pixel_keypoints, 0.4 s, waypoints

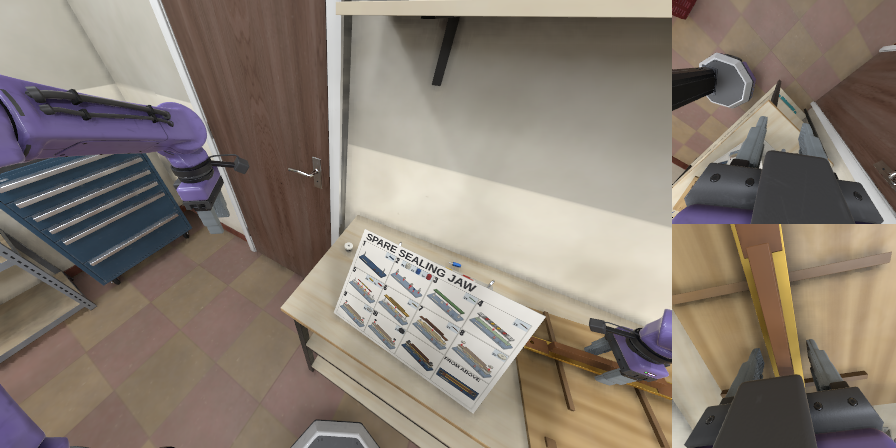R 688 367 585, -1 72 69, -37 64 -67, 62. L -278 -9 533, 0 72 69, -10 -69 72, 46. Base. Camera 708, 0 -72 -69

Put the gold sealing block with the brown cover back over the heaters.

R801686508752685507765735508 L362428500 B500500500
